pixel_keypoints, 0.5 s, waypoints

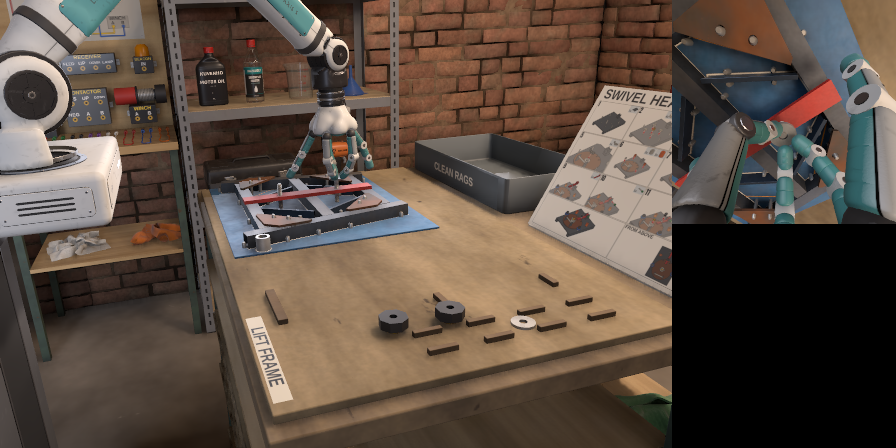R 1 -115 1260, 7 94 33, 30 30 -90, 17, tips 0 -16 145, 89 -29 145, 11 12 146, -9 14 145, -98 -32 142. Base. Camera 394, -4 -94 -33

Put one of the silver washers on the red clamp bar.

R495354505498432500501435510t500526481i500500500m484481483r513480484l498499498 B500500500
